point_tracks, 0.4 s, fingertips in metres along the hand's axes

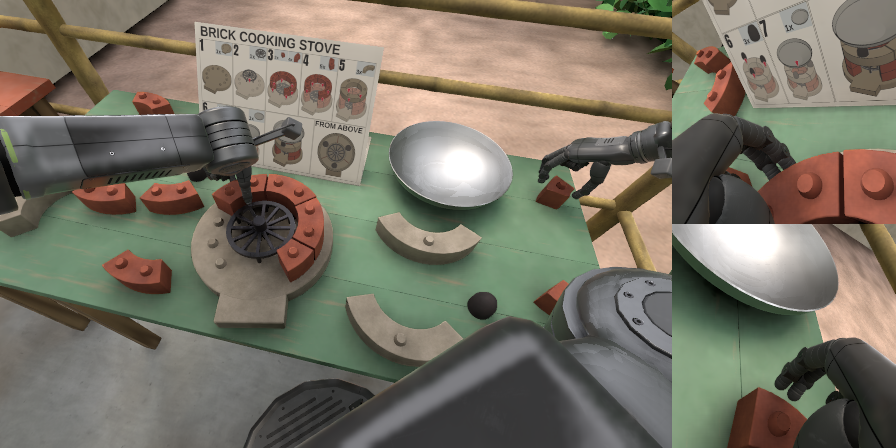R 497 -87 678, -3 58 82, -73 -57 38, 56, tips 15 11 125, 23 83 126, 7 81 126, -10 40 66, -22 39 59. L -189 -75 617, -4 58 81, 49 72 -49, 45, tips 15 -14 125, 24 -75 125, 6 -75 125, -10 -43 55, -22 -42 51. Base. Head -29 52. Camera 1342, 3 -57 -82
0: (599.9, 140.4, 0.580)
1: (577.8, 192.8, 0.664)
2: (543.1, 174.8, 0.693)
3 thumb: (0.015, 0.011, 0.125)
4 index: (0.023, 0.083, 0.126)
5 middle: (0.007, 0.081, 0.126)
6 ring: (-0.010, 0.040, 0.066)
7 little: (-0.022, 0.039, 0.059)
10: (225.7, 137.3, 0.519)
11: (246.4, 196.7, 0.601)
12: (235.4, 175.3, 0.633)
13 thumb: (0.015, -0.014, 0.125)
14 index: (0.024, -0.075, 0.125)
15 middle: (0.006, -0.075, 0.125)
16 ring: (-0.010, -0.043, 0.055)
17 little: (-0.022, -0.042, 0.051)
base: (0.000, 0.000, 0.000)
head: (-0.498, 0.899)

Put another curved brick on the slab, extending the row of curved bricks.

0: (596.9, 143.8, 0.587)
1: (572.3, 193.5, 0.673)
2: (544.1, 178.8, 0.697)
3 thumb: (0.015, 0.017, 0.125)
4 index: (0.023, 0.075, 0.126)
5 middle: (0.007, 0.072, 0.126)
10: (207.7, 120.5, 0.481)
11: (234.3, 189.8, 0.557)
12: (219.9, 161.0, 0.599)
13 thumb: (0.015, -0.006, 0.125)
14 index: (0.024, -0.086, 0.125)
15 middle: (0.006, -0.086, 0.125)
16 ring: (-0.010, -0.042, 0.061)
17 little: (-0.021, -0.040, 0.056)
head: (-0.497, 0.899)
